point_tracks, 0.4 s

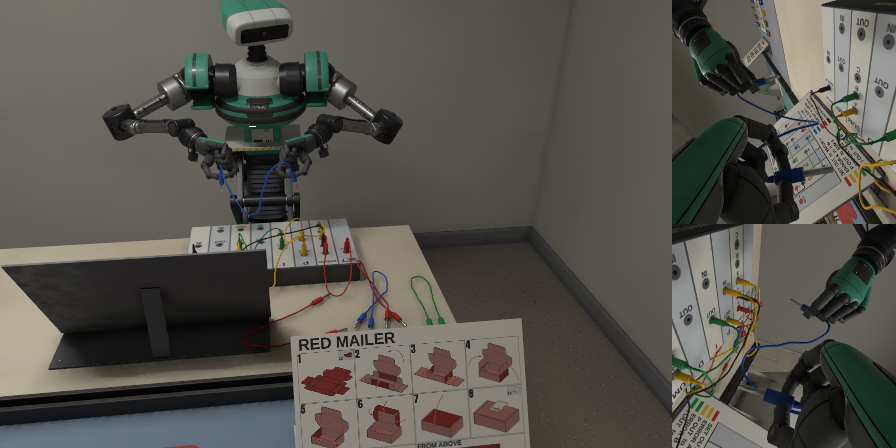R -318 -125 1627, 16 81 -56, 99 -10 14, 2, tips 18 34 106, 18 58 107, 6 45 63, -10 43 56, -22 42 51. L -123 -132 1637, 0 81 -58, 100 0 0, 1, tips 17 -34 107, 22 -56 108, 6 -45 63, -10 -43 56, -22 -42 51. Base. Camera 924, 0 -88 -48
0: (218.6, 146.2, 1.694)
1: (216.6, 178.3, 1.625)
2: (224.7, 177.7, 1.629)
3: (0.018, 0.034, 0.106)
4: (0.018, 0.058, 0.107)
5: (0.006, 0.045, 0.063)
6: (-0.010, 0.043, 0.056)
7: (-0.022, 0.042, 0.051)
10: (292.7, 144.4, 1.707)
11: (294.8, 175.9, 1.637)
12: (287.1, 175.9, 1.637)
13: (0.017, -0.034, 0.107)
14: (0.022, -0.056, 0.108)
15: (0.006, -0.045, 0.063)
16: (-0.010, -0.043, 0.056)
17: (-0.022, -0.042, 0.051)
base: (0.000, 0.000, 0.000)

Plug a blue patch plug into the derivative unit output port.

0: (219.5, 145.9, 1.695)
1: (217.7, 178.0, 1.626)
2: (225.2, 177.4, 1.629)
3: (0.019, 0.040, 0.104)
4: (0.019, 0.053, 0.105)
5: (0.006, 0.044, 0.063)
7: (-0.021, 0.041, 0.051)
10: (293.5, 144.3, 1.707)
11: (295.4, 175.8, 1.638)
12: (288.2, 175.7, 1.638)
13: (0.019, -0.046, 0.100)
14: (0.021, -0.043, 0.101)
16: (-0.011, -0.043, 0.055)
base: (0.013, -0.051, 0.031)
